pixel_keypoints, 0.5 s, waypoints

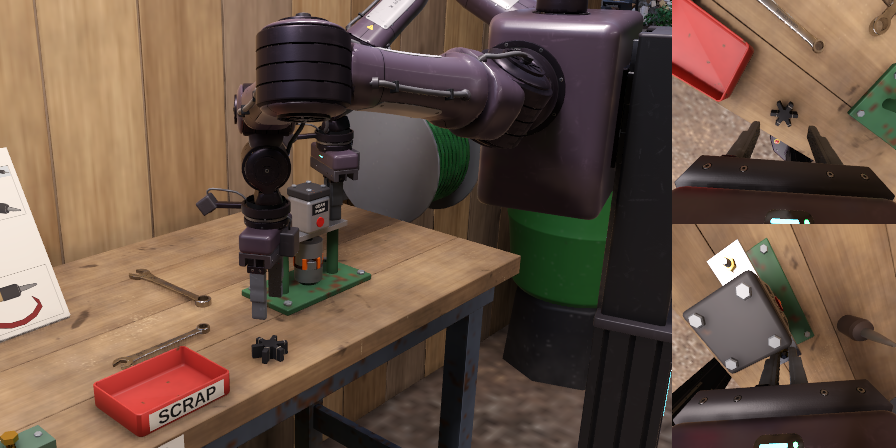R -6 -23 1405, -2 94 33, -40 -31 86, 12. L -101 112 1134, -1 94 34, 22 -32 92, 68. Base. Camera 578, 1 -94 -33

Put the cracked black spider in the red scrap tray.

R497385500492482505500478495 L430497500 B500500500
